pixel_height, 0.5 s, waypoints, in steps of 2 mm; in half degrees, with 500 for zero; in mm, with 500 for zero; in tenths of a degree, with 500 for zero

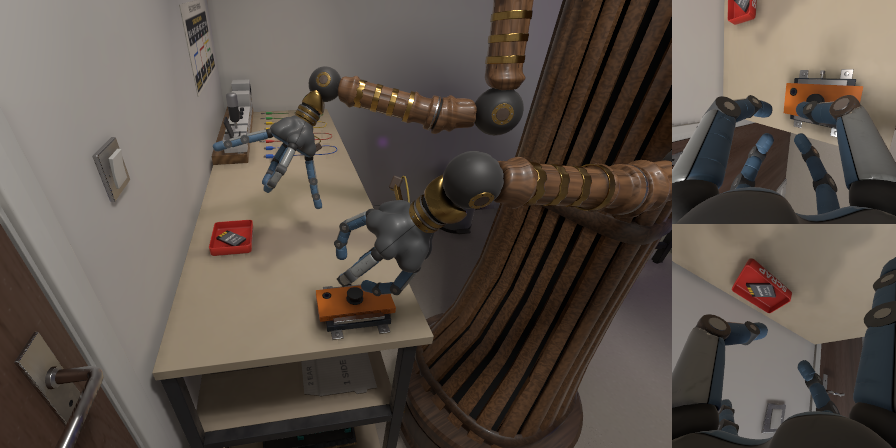R -171 426 821, -52 77 -38, 23 -30 -93, 70, tips 0 -45 177, 144 0 159, 0 45 178, -146 0 157. L 42 460 532, -55 80 24, 54 12 83, 55, tips 0 37 179, 37 1 178, 0 -37 178, -37 0 179. Base. Camera 1415, 0 56 83, 100 -1 0

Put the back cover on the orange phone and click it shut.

R267182494500500500501t500500500i502500498m500500500r500500500 L354307485482493512501t500500500i501499500m500500500r500500500 B500500500
